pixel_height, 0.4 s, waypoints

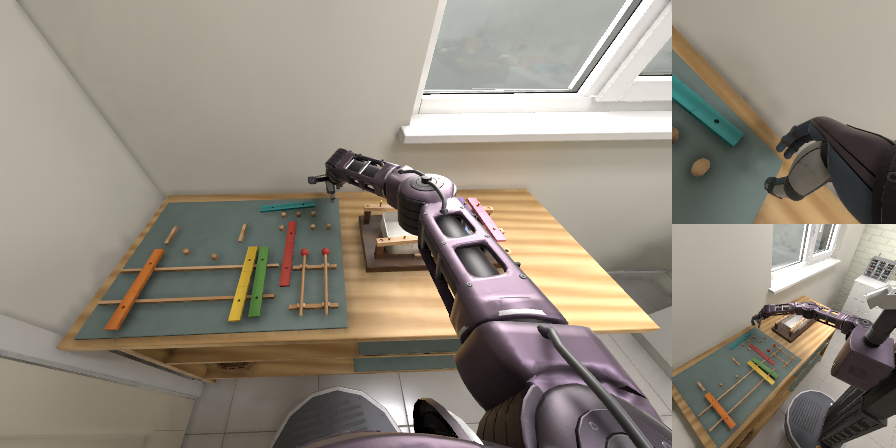R -15 494 590, 0 100 -1, -14 1 99, 33, tips 13 17 105, 20 62 105, 5 62 105, -8 34 55, -18 33 50. Base. Head -13 47. Camera 553, 0 74 68, 100 0 0

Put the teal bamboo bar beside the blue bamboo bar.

R331194060500500500501t499500500i500500500m500500500r500500500l501500498 B518602499 E500500
